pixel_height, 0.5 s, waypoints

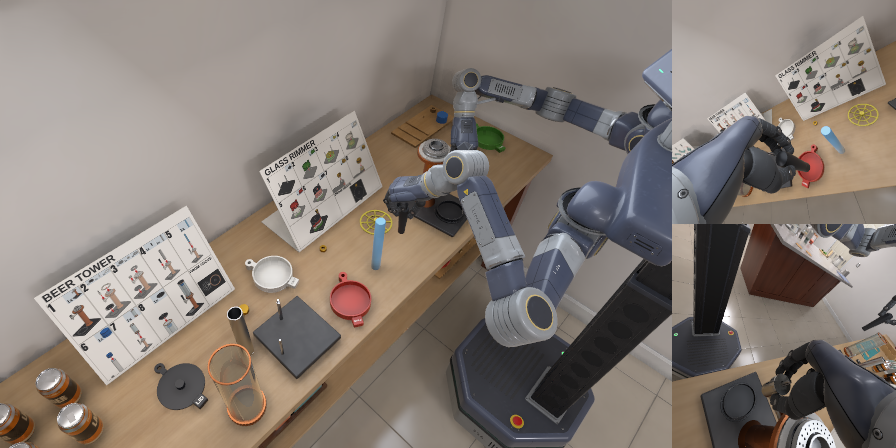R 393 942 1067, 1 100 0, -1 0 -100, 26, tips 15 24 125, 24 66 126, 7 66 126, -10 40 66, -21 39 60. L 164 816 743, 0 100 0, 87 0 -50, 14, tips 15 -31 124, 26 -59 124, 5 -61 125, -10 -43 56, -22 -42 51. Base. Camera 1196, 0 76 65, 100 0 0

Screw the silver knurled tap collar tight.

R463160253501570500484t503521494i498490496m499490496r500500497l500500497 L404210380500500500487t503478493i496511495m501511495r500501500l500500500 B500500500
